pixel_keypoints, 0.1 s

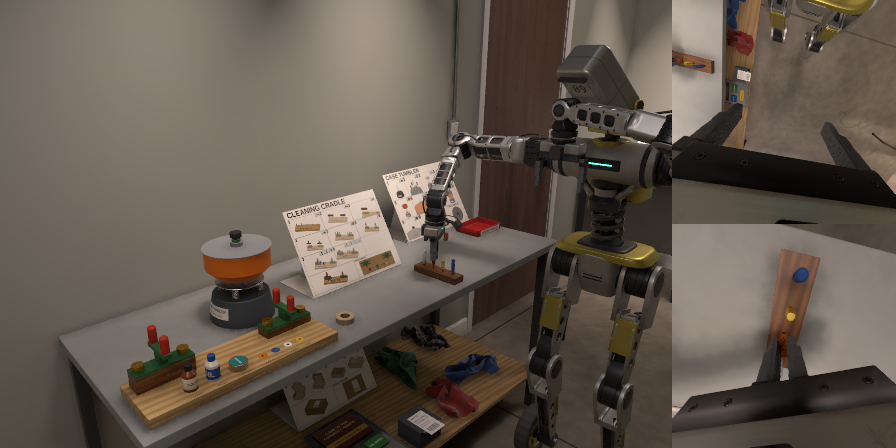R 346 114 1884, 3 95 31, -41 29 -86, 11. L 629 -111 1510, 3 95 31, 67 21 -71, 110. Base. Camera 773, -3 -95 -31

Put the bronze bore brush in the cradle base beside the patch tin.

R597496499597543497595546502 B500500500
